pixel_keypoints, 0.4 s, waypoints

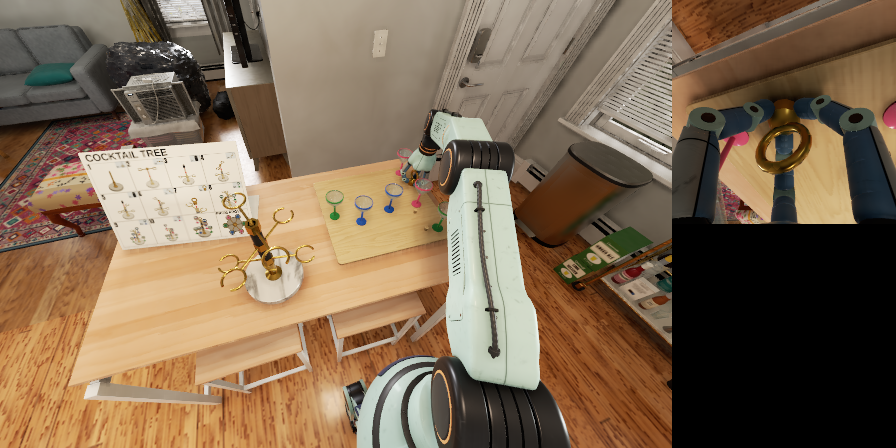R 301 -170 933, -4 53 85, -56 69 -46, 22, tips 0 -18 145, 16 9 146, -18 11 145. Base. Head -16 52. Camera 1550, 0 -62 -79

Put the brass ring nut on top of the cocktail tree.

R587395489578427487575434494t500516492i478488486m522487487 B500500500
